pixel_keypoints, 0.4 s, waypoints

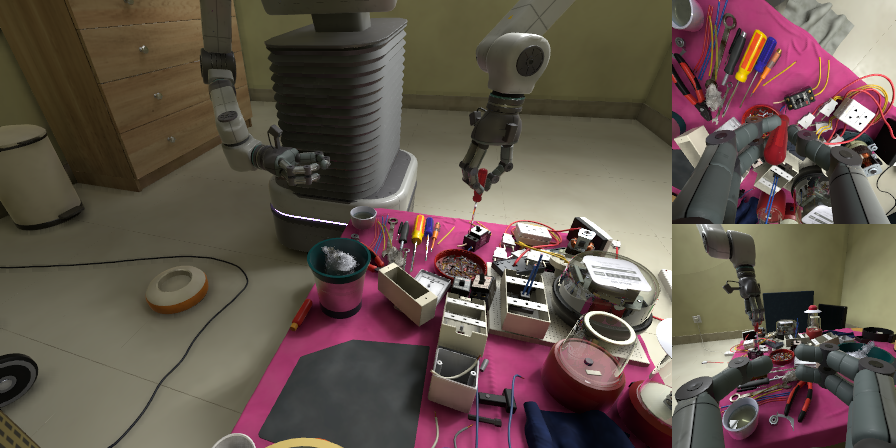R -28 -120 745, 88 24 -42, -48 49 -72, 21, tips 0 -20 129, 12 18 130, -12 19 130. L 302 -82 705, -3 85 52, 97 -9 21, 4, tips 0 10 144, 12 -11 145, -12 -11 146. Camera 750, -4 -84 -55

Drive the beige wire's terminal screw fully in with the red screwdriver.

R442404500492411503481423497t500500500i500500500m500500500 L661358495648444495640441509t500476486i500520491m500520490
